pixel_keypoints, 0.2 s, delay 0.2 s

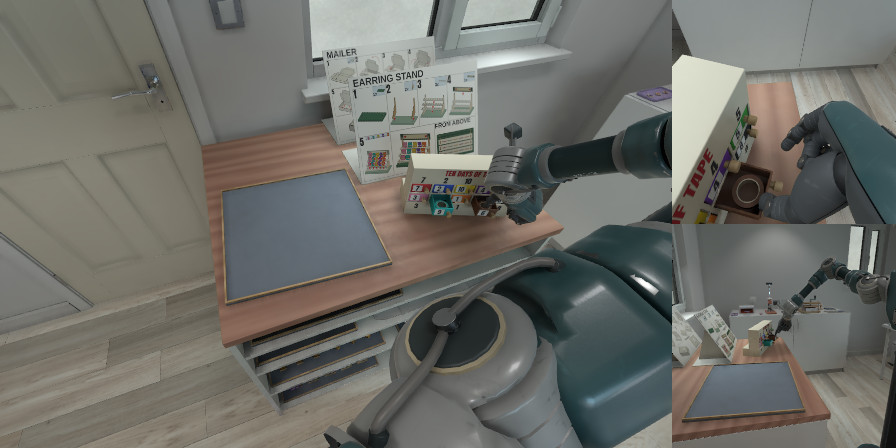R 404 -44 719, -5 22 97, 98 18 1, 31, tips 15 15 125, 15 79 125, 6 44 74, -10 40 66, -22 39 59. Base. Head -50 48. Camera 1421, 0 -67 -74

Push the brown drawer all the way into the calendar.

R702436511653464504676472506t500497500i500503500m500500500r500500500l500500500 B500500500
